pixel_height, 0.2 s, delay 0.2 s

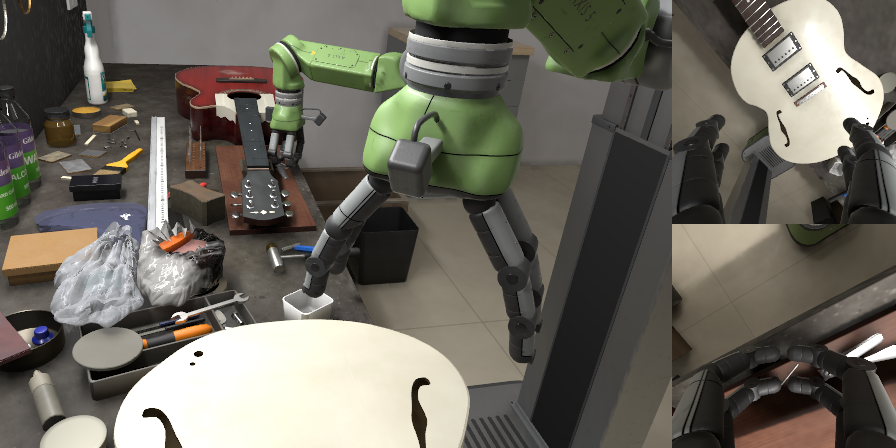R -88 477 1275, 0 100 0, -23 0 -97, 6, tips 18 -11 131, 18 11 131, -18 11 130, -18 -11 130. L 74 219 335, 0 100 0, -91 0 42, 126, tips 18 74 147, 18 -74 147, -18 -74 147, -18 74 147. Camera 486, 3 44 90, 100 -6 0

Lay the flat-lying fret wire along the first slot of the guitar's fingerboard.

R286164009500500500495t500505499i500494499m500494500r500506500 L419296268
